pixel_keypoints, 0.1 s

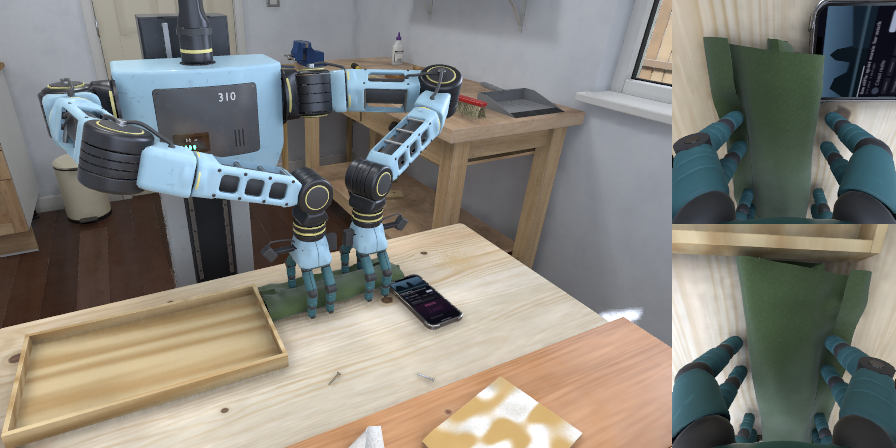R -50 137 908, -2 88 47, -44 -43 79, 85, tips 19 -51 131, 19 50 131, -19 51 131, -19 -51 131. L 58 113 955, -1 88 47, 44 43 -79, 85, tips 18 50 131, 19 -51 131, -19 -51 131, -19 50 131. Base. Camera 561, 1 -88 -47

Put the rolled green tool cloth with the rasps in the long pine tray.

R473523500485627498462580503t500500500i500500500m500500500r500500500 L529504500541601498514560503t500500500i500500500m500500500r500501500 B500500500
